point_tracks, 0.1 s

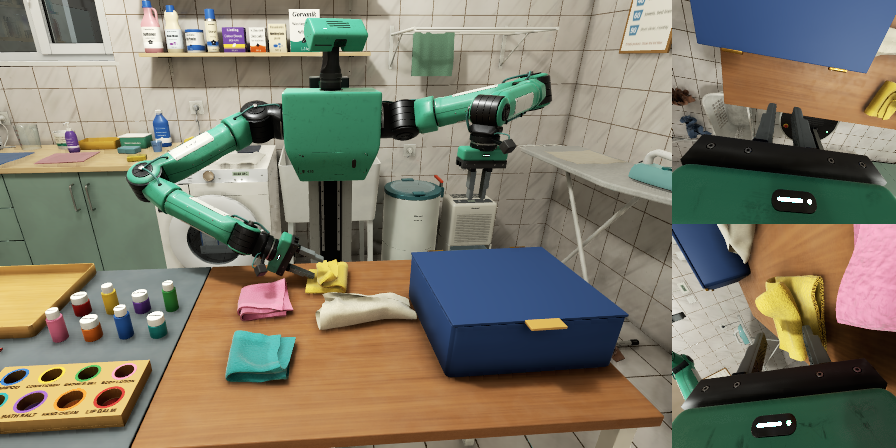R -60 120 1108, 89 39 23, -45 80 41, 50. L 361 -78 1019, -1 92 40, -100 2 -7, 22. Base. Camera 1391, 0 -92 -39
0: (274.1, 249.7, 1.081)
1: (319.1, 256.2, 1.094)
2: (308.5, 274.9, 1.122)
10: (482.2, 146.7, 0.971)
11: (467.0, 193.1, 1.017)
12: (482.8, 192.8, 1.020)
base: (0.000, 0.000, 0.000)

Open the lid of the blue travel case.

0: (267.4, 245.6, 1.076)
1: (311.8, 256.1, 1.094)
2: (299.2, 273.9, 1.120)
10: (482.1, 146.6, 0.971)
11: (466.9, 193.0, 1.017)
12: (482.7, 192.8, 1.020)
